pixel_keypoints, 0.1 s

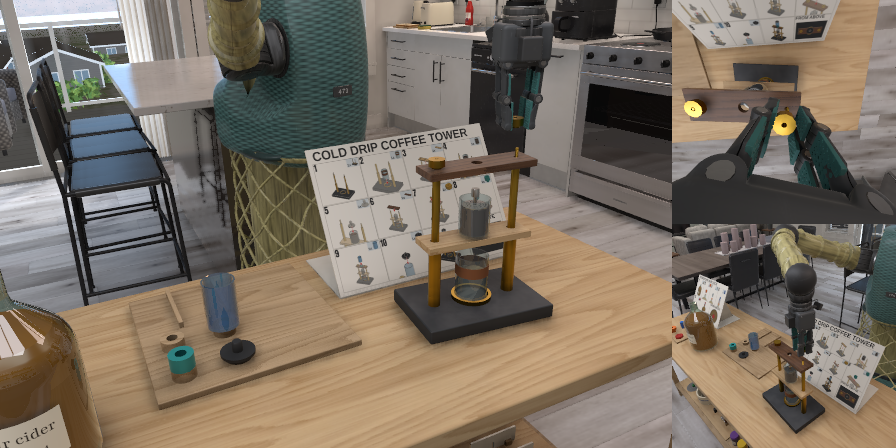R 298 -179 955, 4 92 39, 100 -6 3, 24. Camera 571, -5 -92 -38

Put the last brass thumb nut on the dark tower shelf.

R688227500671341500692339499
